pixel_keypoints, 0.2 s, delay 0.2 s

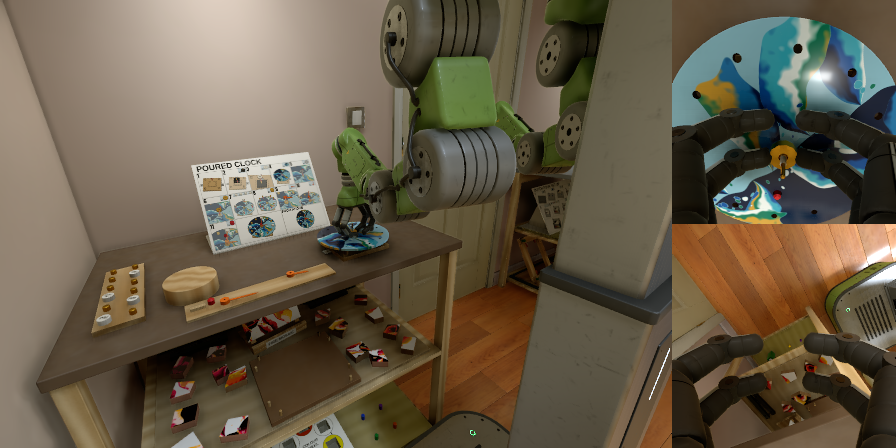R 522 -100 1032, 5 94 34, 1 34 -94, 30, tips 18 -23 131, 18 23 131, -18 23 131, -18 -23 131. L 60 33 875, 9 95 29, -82 24 -51, 15, tips 18 16 131, 18 -15 130, -18 -18 131, -18 18 131. Base. Camera 1211, -5 -94 -34

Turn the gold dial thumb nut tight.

R655402500647452500654458500t500500500i500500500m500500500r500500500 L513455499509516514520517482t500500500i500500500m500510496r500492496 B500500500
